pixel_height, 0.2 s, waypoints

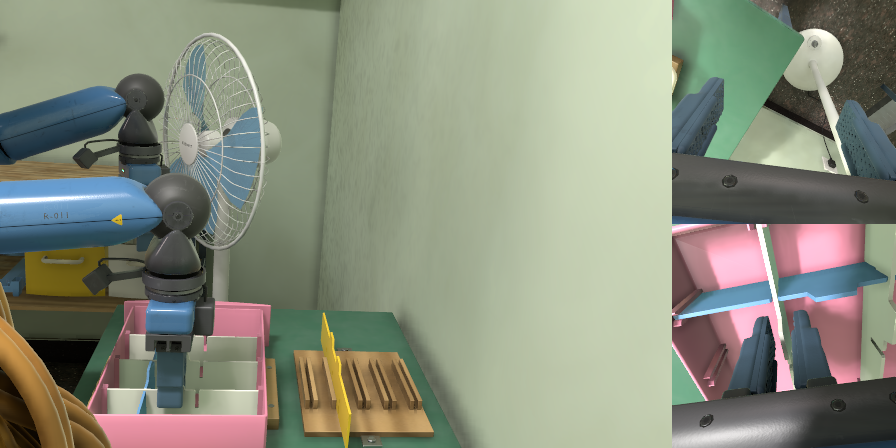R -162 409 718, 0 100 0, -12 0 99, 18. L -301 329 1074, 0 100 0, -46 0 89, 94. Base. Camera 457, 2 26 97, 100 -8 0

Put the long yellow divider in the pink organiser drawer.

R171386054500500500501 L138233129 B500500500
